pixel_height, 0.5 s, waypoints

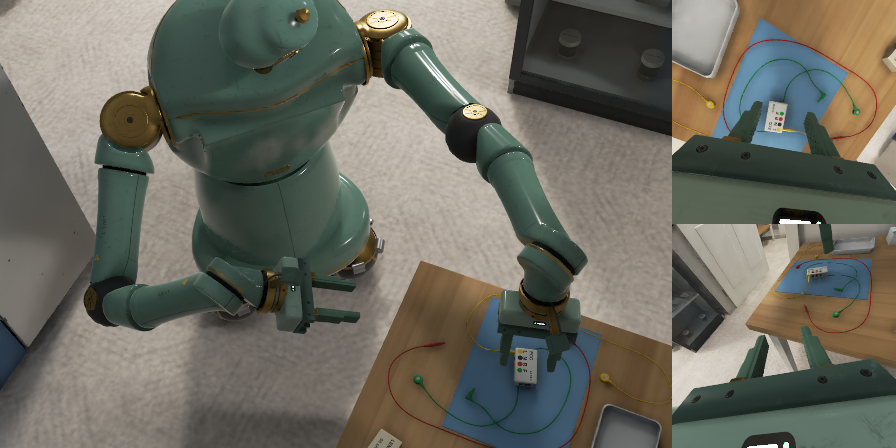R -53 1166 644, 89 45 9, 10 1 -100, 46. L 218 1164 533, -7 96 -26, -99 -2 17, 60. Camera 1250, -5 82 56, 100 6 0

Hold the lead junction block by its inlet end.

R411324075497498520500 L525366066500501500500
